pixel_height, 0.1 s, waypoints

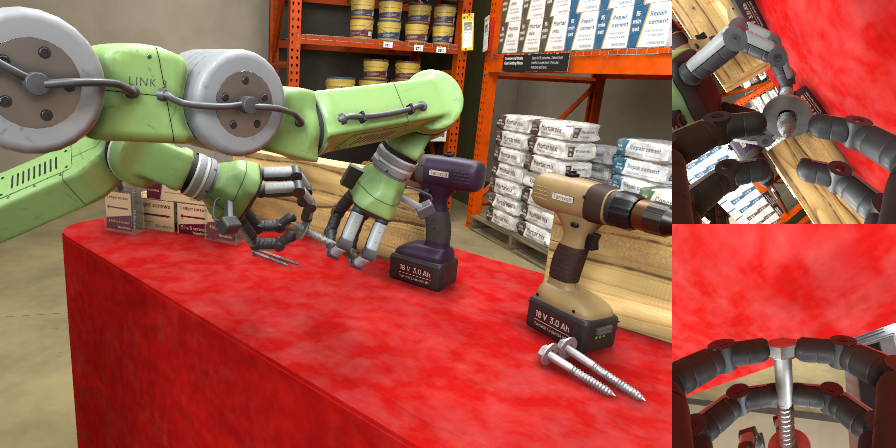R 16 258 773, -43 89 14, 9 20 -98, 13, tips 18 -15 129, 18 14 129, -18 11 129, -18 -10 129. L -37 208 775, 84 42 36, -52 80 29, 27, tips 18 23 131, 18 -19 131, -18 -17 130, -18 17 131. Camera 382, 1 26 96, 100 -5 0

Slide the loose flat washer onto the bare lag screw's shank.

R337254125499501501487t500514492i500479487m500479486r500521486 L308221172500499503485t500498499i500503499m500501499r500500500
